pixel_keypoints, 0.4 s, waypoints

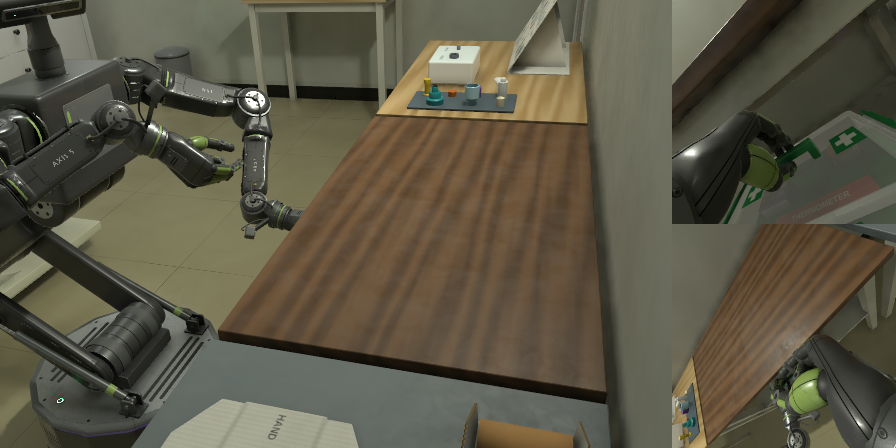R -193 -128 1181, 61 -17 77, 54 81 -24, 10, tips 15 29 125, 15 63 125, 6 44 75, -10 40 66, -21 39 59. L -4 64 1506, 64 74 20, -71 47 53, 8, tips 16 -34 123, 24 -57 125, 5 -57 125, -10 -43 56, -22 -42 51. Base. Camera 1396, -6 -87 -49

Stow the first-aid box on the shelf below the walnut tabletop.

R346406500392386501402408499t500500500i500501500m500500499r500500500l501500500 L495498494524556492530550495t503476490i498510496m500508496r500500500l501501500 B500500500
